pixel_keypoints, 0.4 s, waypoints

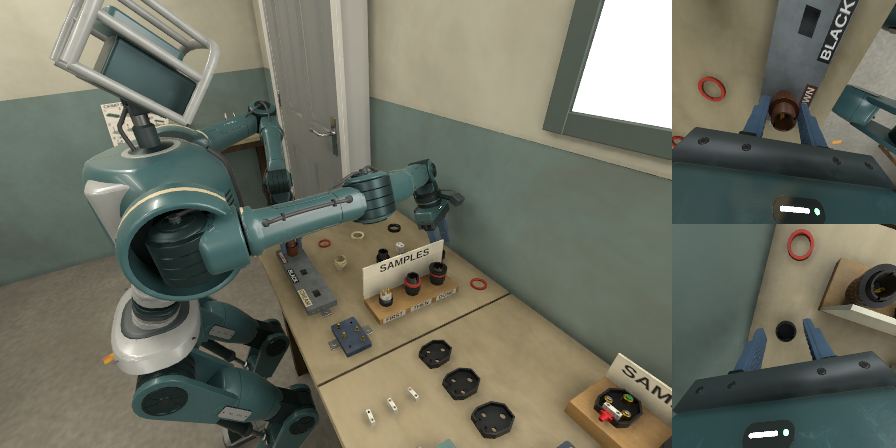R 291 52 891, 36 88 32, -57 47 -67, 52. L -132 65 956, 9 85 52, -88 31 -36, 39. Base. Camera 598, -8 -85 -53

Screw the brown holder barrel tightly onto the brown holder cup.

R592468501608517500599537500 L448479501443537498466525504 B500500500
